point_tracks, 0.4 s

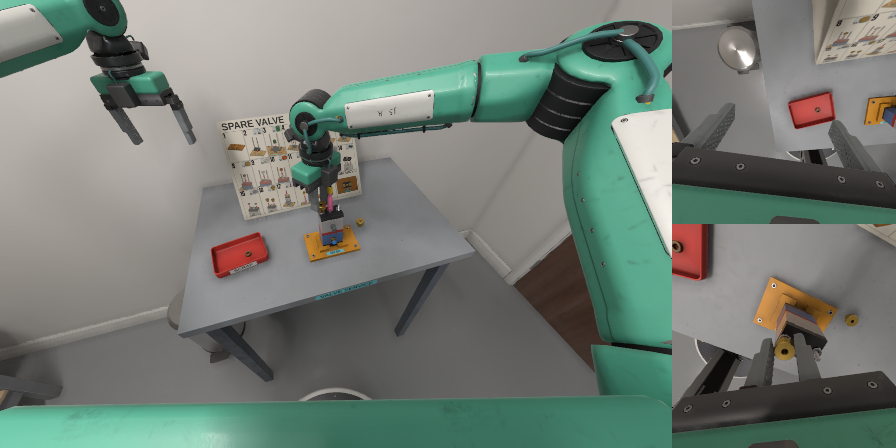R -41 -52 556, 0 69 72, 61 -57 55, 24. L -384 -192 498, 0 69 72, 100 -1 1, 110. Camera 529, 0 -69 -72
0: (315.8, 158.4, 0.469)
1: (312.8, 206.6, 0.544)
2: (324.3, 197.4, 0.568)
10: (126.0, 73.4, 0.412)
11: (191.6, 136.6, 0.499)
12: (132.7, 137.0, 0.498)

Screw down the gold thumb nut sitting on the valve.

0: (315.7, 158.1, 0.468)
1: (311.7, 208.6, 0.537)
2: (325.0, 195.2, 0.572)
10: (126.1, 73.5, 0.412)
11: (191.7, 136.7, 0.499)
12: (132.7, 137.0, 0.497)
